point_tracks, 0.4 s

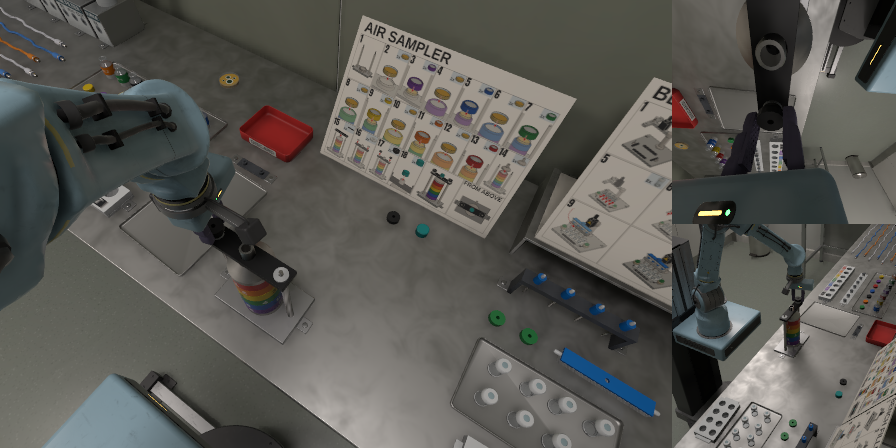R -180 14 513, -3 52 86, -28 82 -50, 27. Base. Camera 664, 4 -52 -86
0: (178.7, 180.1, 0.410)
1: (214.9, 219.0, 0.524)
2: (199.6, 246.8, 0.501)
base: (0.000, 0.000, 0.000)

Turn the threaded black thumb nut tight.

0: (173.2, 175.2, 0.413)
1: (217.3, 222.6, 0.521)
2: (187.3, 233.6, 0.511)
